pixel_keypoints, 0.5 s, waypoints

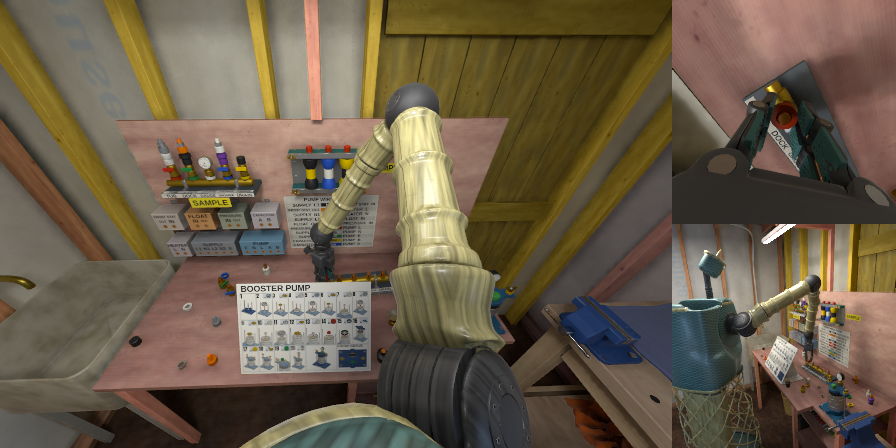R -50 223 956, 1 82 58, 65 -44 62, 29. Base. Head -49 35. Camera 821, 0 -81 -58

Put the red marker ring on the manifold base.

R486549508486581518489577498 B500500500 E500500
